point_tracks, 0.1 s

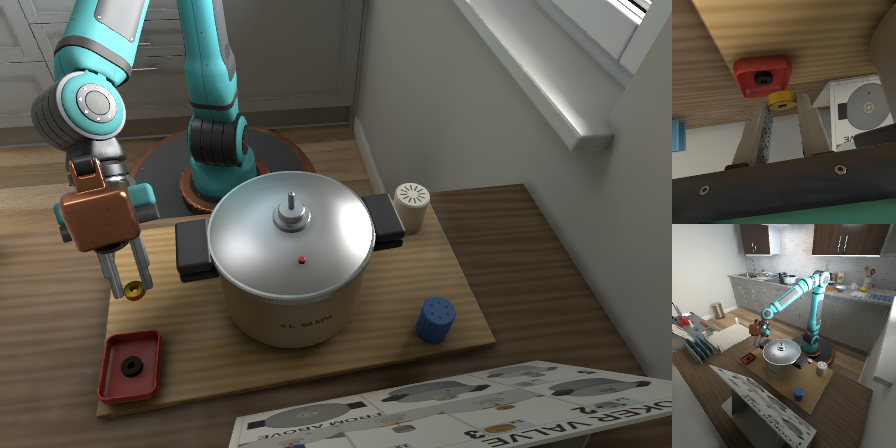R -264 78 602, 24 96 11, 91 -27 30, 24. Camera 614, 6 -66 -75
0: (103.4, 193.1, 0.589)
1: (112.8, 288.6, 0.596)
2: (148.9, 278.1, 0.609)

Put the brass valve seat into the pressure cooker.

0: (91.1, 144.7, 0.535)
1: (111.5, 247.6, 0.545)
2: (130.8, 242.6, 0.551)
